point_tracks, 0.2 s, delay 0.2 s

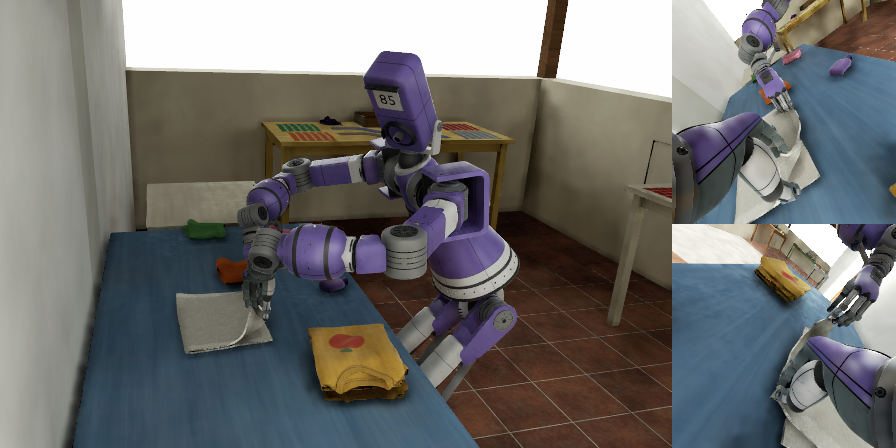R -209 196 1690, -8 95 31, 29 32 -90, 0, tips 15 41 123, 18 56 125, 4 55 125, -13 52 122. L -176 202 1441, -4 94 33, 34 32 -88, 48, tips 15 -16 124, 21 -79 126, 4 -79 125, -13 -79 122. Base. Camera 1560, 5 -94 -32
0: (262.3, 252.9, 1.653)
1: (259.8, 291.3, 1.699)
2: (261.0, 294.3, 1.681)
3: (0.015, 0.041, 0.123)
4: (0.018, 0.056, 0.125)
5: (0.004, 0.055, 0.125)
6: (-0.013, 0.052, 0.122)
10: (261.4, 261.2, 1.401)
11: (264.6, 314.0, 1.411)
12: (258.0, 301.3, 1.471)
13: (0.015, -0.016, 0.124)
14: (0.021, -0.079, 0.126)
15: (0.004, -0.079, 0.125)
16: (-0.013, -0.079, 0.122)
base: (0.000, 0.000, 0.000)

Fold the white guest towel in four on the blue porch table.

0: (258.4, 247.2, 1.647)
1: (256.0, 285.8, 1.693)
2: (257.2, 288.8, 1.675)
3: (0.019, 0.067, 0.111)
4: (0.019, 0.039, 0.118)
5: (0.005, 0.047, 0.122)
6: (-0.013, 0.050, 0.122)
10: (259.7, 259.2, 1.394)
11: (262.4, 312.5, 1.402)
12: (255.9, 299.7, 1.462)
14: (0.020, -0.078, 0.126)
15: (0.005, -0.079, 0.125)
